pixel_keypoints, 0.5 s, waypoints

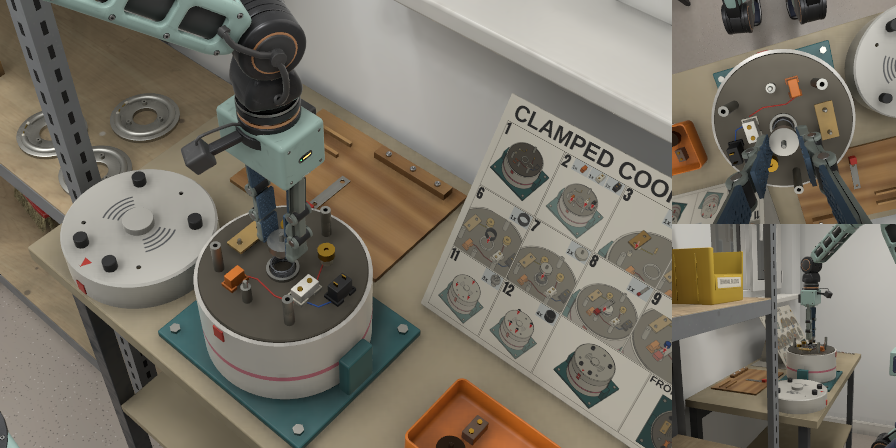R -61 10 1102, 2 66 75, -74 -50 46, 32. Base. Camera 1754, -2 -66 -75

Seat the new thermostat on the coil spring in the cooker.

R437410506450528512438514499 B500500500
